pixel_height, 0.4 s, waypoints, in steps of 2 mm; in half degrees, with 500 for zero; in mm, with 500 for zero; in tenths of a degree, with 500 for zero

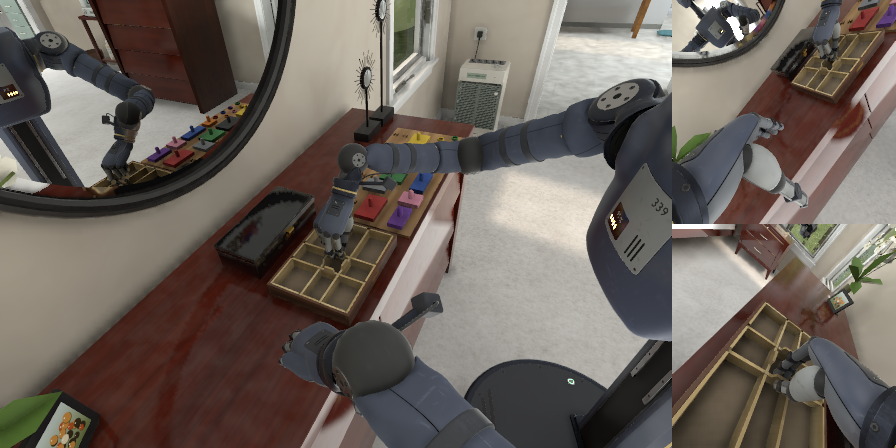R -45 638 639, -3 100 -3, -51 -4 -86, 2, tips 15 39 125, 24 55 126, 7 56 126, -10 43 56, -22 42 51. L -50 510 262, 0 100 0, 64 0 -77, 96, tips 15 12 123, 21 -106 124, 4 -106 125, -13 -107 122, -28 -104 102. Base. Camera 1461, -6 65 76, 100 9 0

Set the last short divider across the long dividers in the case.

R339245421500501500503t500500500i500500500m500501500r500499500l501500500 L331375476 B500500500
